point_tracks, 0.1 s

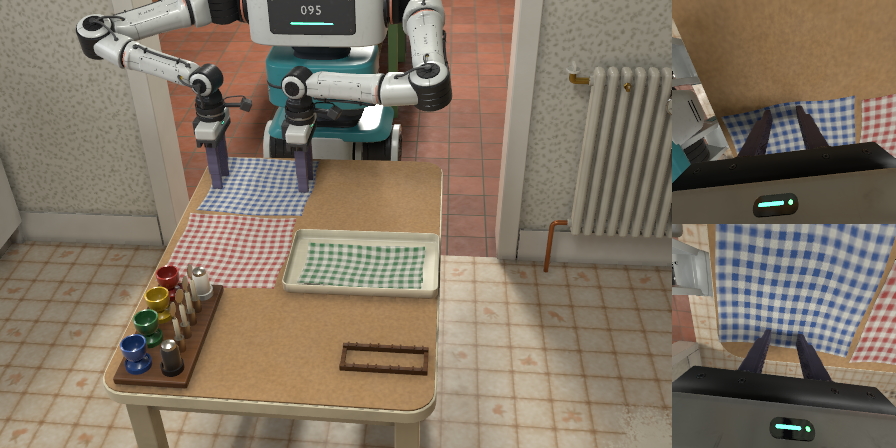R -284 -115 1927, 4 82 57, -15 57 -81, 48. L -73 -104 1895, 4 82 58, -16 58 -80, 46. Base. Camera 1017, -5 -82 -58
0: (213.4, 133.1, 1.858)
1: (223.4, 169.2, 1.954)
2: (215.8, 183.6, 1.899)
10: (301.4, 136.4, 1.825)
11: (302.1, 187.4, 1.868)
12: (307.4, 173.0, 1.921)
base: (0.000, 0.000, 0.000)

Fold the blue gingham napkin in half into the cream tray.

0: (213.5, 134.1, 1.860)
1: (223.2, 170.9, 1.954)
2: (216.3, 184.0, 1.903)
10: (301.7, 137.3, 1.827)
11: (302.5, 187.9, 1.871)
12: (307.5, 174.2, 1.921)
